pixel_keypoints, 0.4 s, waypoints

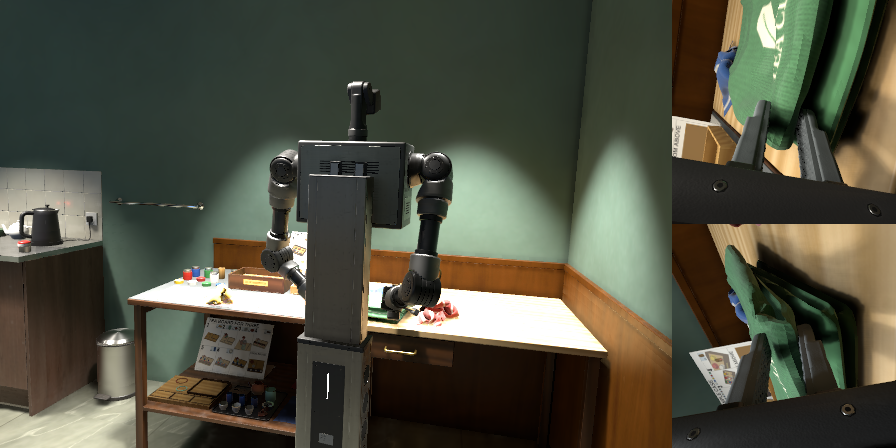R 245 350 1910, 16 32 93, -16 94 -30, 24. L 111 340 1951, 55 33 77, -16 94 -29, 24. Base. Camera 1423, 3 -99 -12

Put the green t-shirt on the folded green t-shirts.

R556618484558614486557635484 L508610485522629484524609486 B500500500
